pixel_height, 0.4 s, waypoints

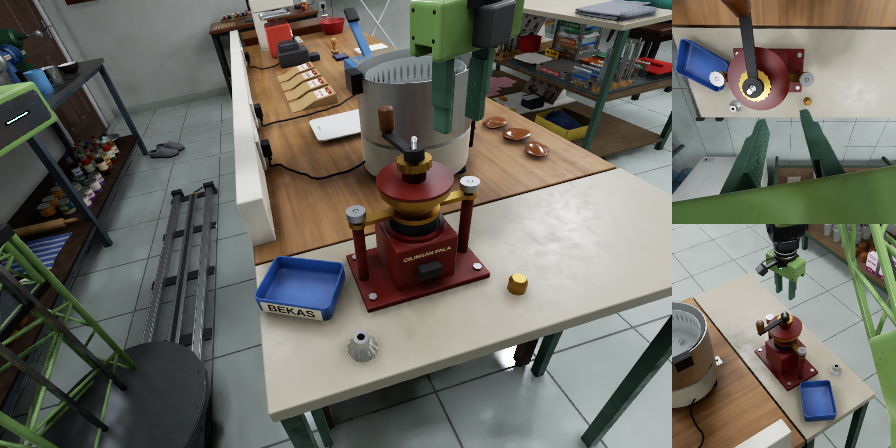R 124 193 413, 1 100 0, 87 -1 49, 40. Base. Camera 461, -8 62 78, 99 13 0

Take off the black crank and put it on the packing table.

R414135248500530501500 B500500500
